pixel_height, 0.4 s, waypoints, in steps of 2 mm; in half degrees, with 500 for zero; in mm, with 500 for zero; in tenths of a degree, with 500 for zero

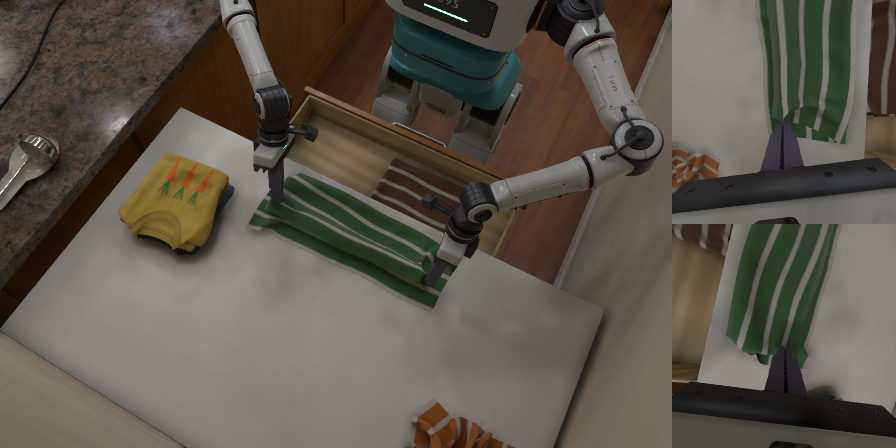R -144 1270 693, -3 94 -33, -33 -32 -89, 2. L 209 1268 485, -22 95 -22, 39 30 87, 2. Base. Camera 2121, 0 90 44, 100 0 0

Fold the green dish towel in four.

R274203416497500501498 L428286416497500502498 B499500500
